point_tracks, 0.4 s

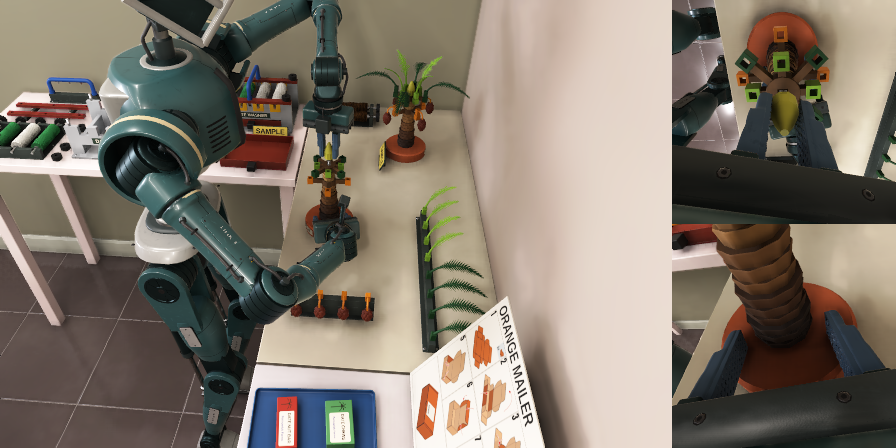R -13 -13 1405, -14 -29 94, 99 -10 12, 70. L -17 -175 1293, 1 75 66, 95 21 -25, 22. Base. Camera 1823, 0 -75 -66
0: (336.6, 232.1, 1.292)
1: (313.1, 219.7, 1.400)
2: (346.6, 216.3, 1.411)
10: (327.2, 106.9, 1.213)
11: (336.3, 152.5, 1.287)
12: (319.9, 149.5, 1.298)
base: (0.000, 0.000, 0.000)

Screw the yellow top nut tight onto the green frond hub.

0: (336.1, 235.3, 1.297)
1: (312.9, 224.0, 1.406)
2: (346.2, 220.6, 1.417)
10: (327.3, 111.0, 1.222)
11: (335.1, 155.9, 1.296)
12: (321.2, 153.3, 1.305)
